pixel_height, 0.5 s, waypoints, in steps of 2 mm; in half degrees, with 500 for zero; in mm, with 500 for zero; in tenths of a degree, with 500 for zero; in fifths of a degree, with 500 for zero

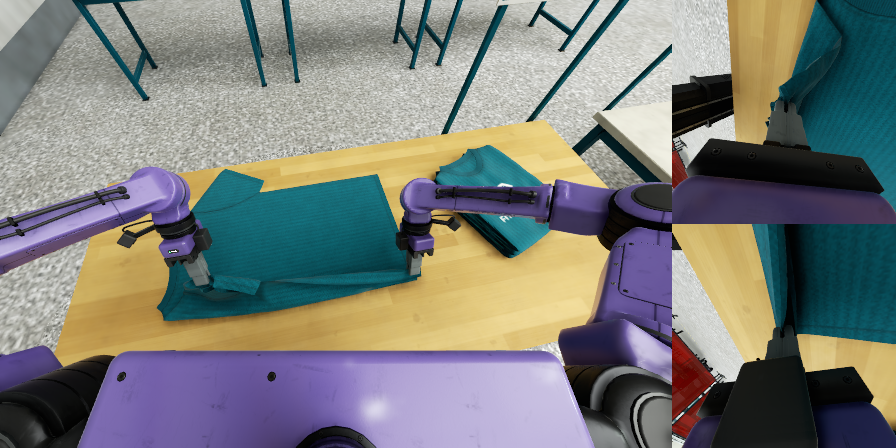R 205 639 231, 9 86 -50, -16 50 85, 3. L -299 546 176, 9 86 -49, -16 50 85, 3. Base. Head 0 60. Camera 1489, 0 87 50, 100 0 0

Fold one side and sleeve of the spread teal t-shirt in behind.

R409277425500496500498 L191296472500496500498 B525500487
